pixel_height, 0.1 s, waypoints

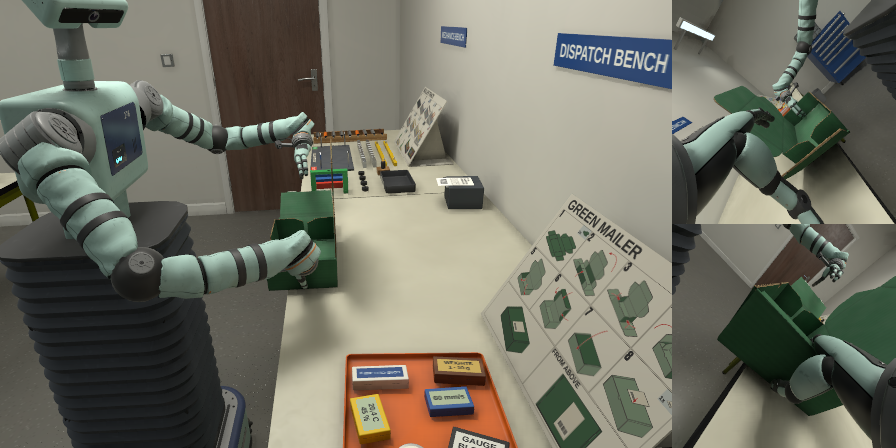R -102 569 934, 1 98 21, 6 -21 98, 5, tips 12 32 103, 17 48 105, 4 50 104. L -123 437 1314, 5 93 -37, -12 38 92, 81, tips 13 31 89, 17 -109 90, 3 -110 91. Base. Camera 585, -2 41 91, 100 5 0

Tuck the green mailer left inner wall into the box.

R304286007500499500495t503513495i500490496m500497499 L302178146500500500500t500491507i501508506m500508507 B500500500
